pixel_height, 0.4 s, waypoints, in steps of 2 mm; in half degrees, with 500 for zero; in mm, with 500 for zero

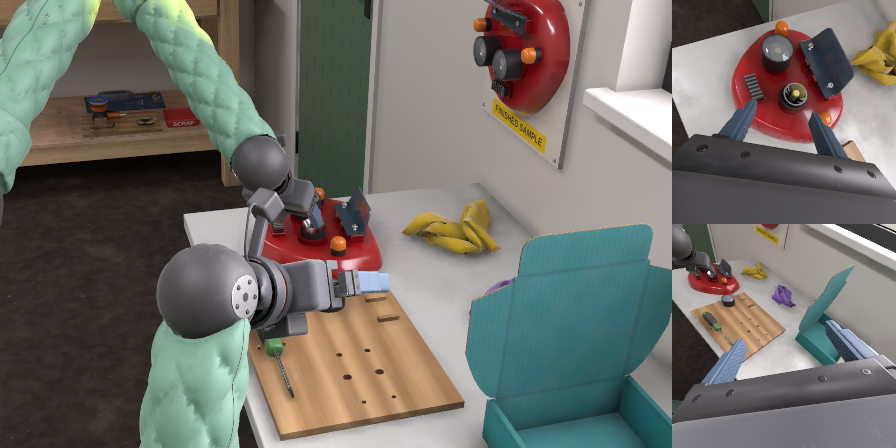R 13 517 821, 53 43 73, 83 -42 -36, 110. L -47 726 1390, 24 75 62, 94 0 -35, 73. Camera 1608, 2 47 88, 100 -4 0

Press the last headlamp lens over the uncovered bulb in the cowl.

R330289545 L310233440501557500500
